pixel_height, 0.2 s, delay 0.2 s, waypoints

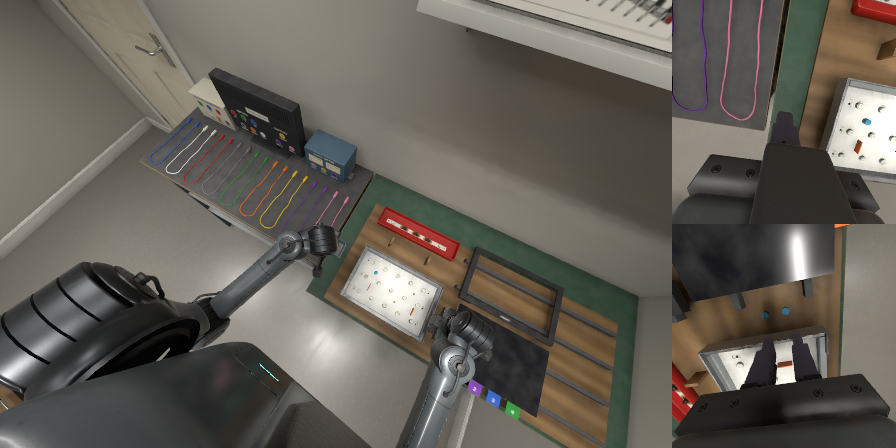R 311 777 -42, 0 100 1, -50 0 -87, 25. L -9 748 211, 12 97 22, 87 0 -50, 0. Base. Camera 868, 0 93 36, 100 0 0

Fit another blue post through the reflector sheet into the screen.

R435331051501500499500 L332245120500499499500 B500500501
